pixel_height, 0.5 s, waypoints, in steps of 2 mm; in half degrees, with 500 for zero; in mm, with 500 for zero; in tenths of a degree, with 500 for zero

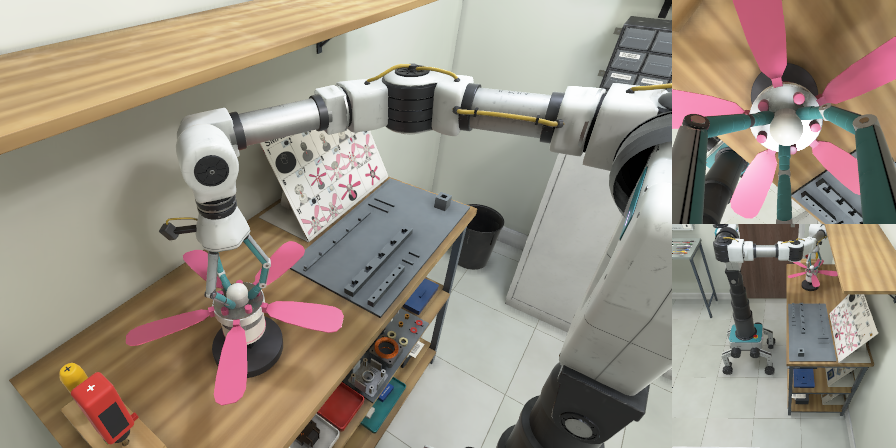R -186 583 529, 0 100 1, 32 -1 95, 31, tips 0 -19 197, 21 10 198, -20 12 198. Base. Camera 1544, 0 61 79, 100 0 0

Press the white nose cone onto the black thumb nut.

R235296479500500500485t500528489i458478480m539477481 B500500500
